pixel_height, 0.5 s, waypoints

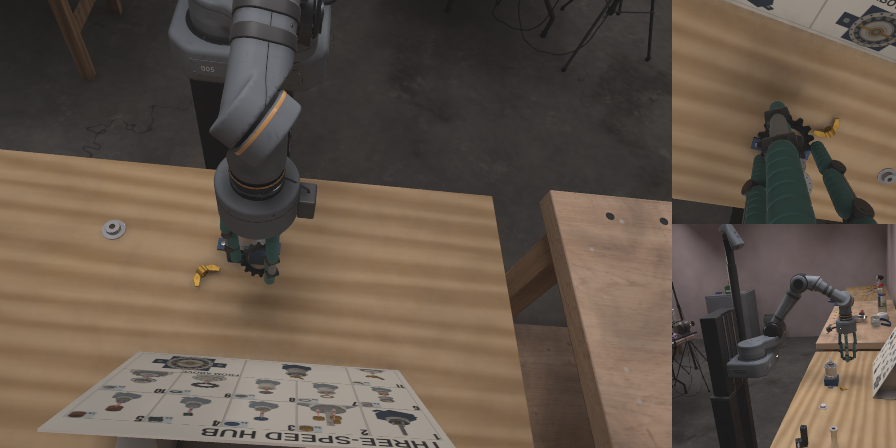R -38 657 332, 0 100 -1, -54 -1 -84, 56. Base. Camera 795, 10 85 52, 99 -12 0

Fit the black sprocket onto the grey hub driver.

R246198174501479500498
